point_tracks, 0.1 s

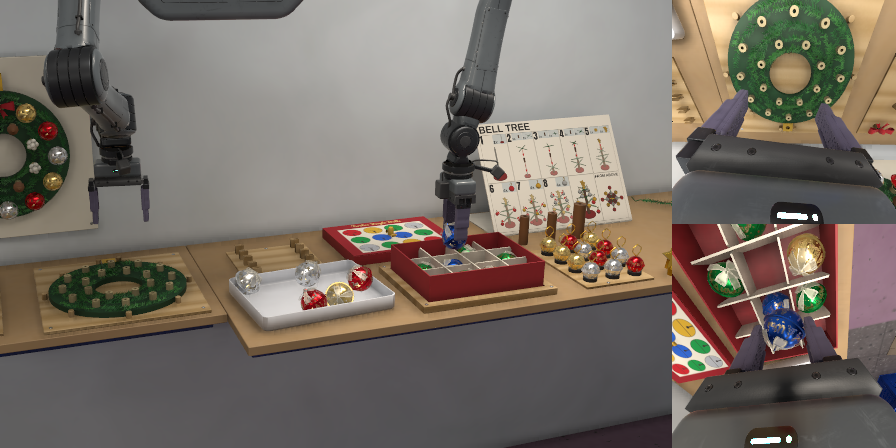R 262 13 2105, -1 95 32, 27 31 -91, 54. L -461 -17 2053, 0 95 32, -98 5 -17, 94. Base. Camera 818, 0 -95 -32
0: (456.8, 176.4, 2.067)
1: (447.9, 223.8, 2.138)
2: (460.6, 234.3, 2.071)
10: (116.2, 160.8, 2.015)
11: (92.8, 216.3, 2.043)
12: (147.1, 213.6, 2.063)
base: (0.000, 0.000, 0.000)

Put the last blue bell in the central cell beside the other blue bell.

0: (474.0, 176.1, 2.091)
1: (465.6, 223.7, 2.158)
2: (476.9, 232.6, 2.100)
